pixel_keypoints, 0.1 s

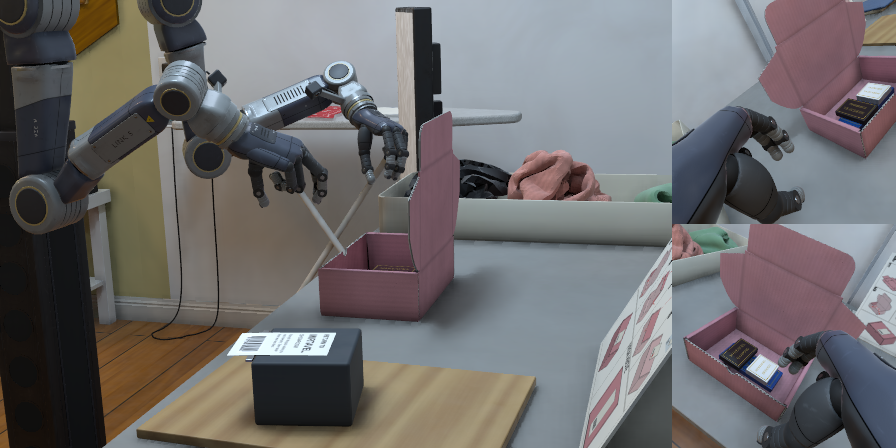R -70 -43 1492, 18 81 56, 98 -12 -14, 67, tips 15 6 125, 24 87 126, 6 88 125, -10 40 66, -21 39 60. L 84 -92 1818, 4 99 -14, -67 13 73, 37, tips 15 -21 124, 24 -73 125, 6 -73 125, -10 -40 66, -21 -39 59. Base. Camera 1225, -4 -97 -22

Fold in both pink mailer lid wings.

R440353493431459495483449494t500501500i500499500m500499500r500500500l500500500 L545329498537425496557418499t500499500i499501500m500501500l500500500 B500500500
